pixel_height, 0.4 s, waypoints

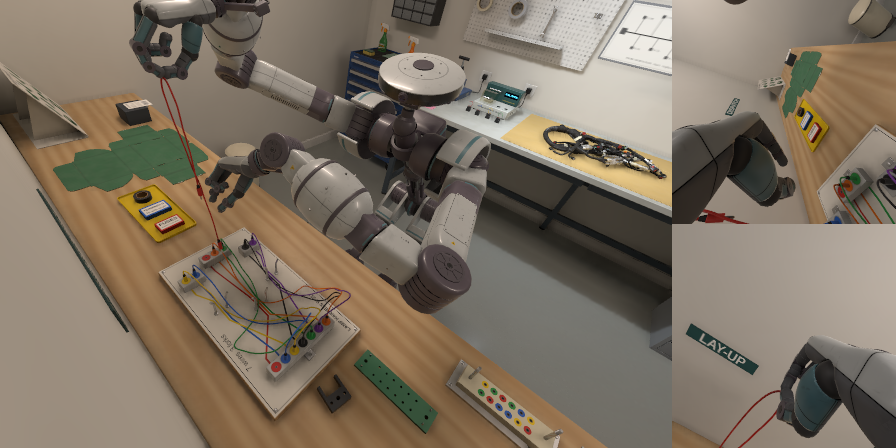R -309 214 606, -30 90 -31, -62 -43 -66, 0, tips 24 51 134, 28 65 136, 9 56 78. L -264 543 653, -48 80 -37, 72 12 -68, 10, tips 21 -36 153, 23 -79 155, 9 -54 93. Base. Camera 777, 7 67 74, 99 -11 0

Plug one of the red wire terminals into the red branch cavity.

R161077563500500499500t504522485i505479485m500500501 L216199234502499501500t501501500i500498500m500500500 B499500500
